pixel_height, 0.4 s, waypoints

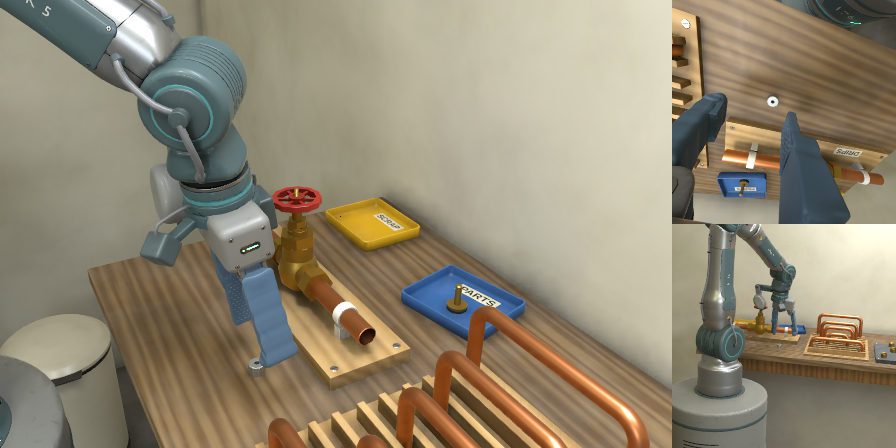R -90 392 558, 10 98 15, -50 -8 86, 67. Camera 458, 0 46 89, 100 0 0

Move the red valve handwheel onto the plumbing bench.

R260189172500503477500
